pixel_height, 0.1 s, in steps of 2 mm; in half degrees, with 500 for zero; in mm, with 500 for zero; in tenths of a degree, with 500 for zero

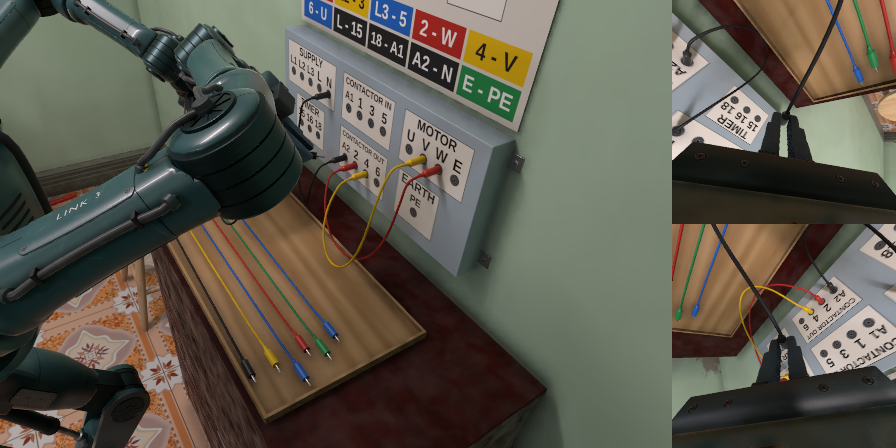R -32 376 668, 61 76 21, 2 -29 96, 11. L -168 440 875, 46 76 46, -88 30 38, 11. Base. Camera 1465, 3 62 79, 100 -5 0

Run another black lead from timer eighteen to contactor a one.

R292131550506481499489 L246126513499519493489 B500500500
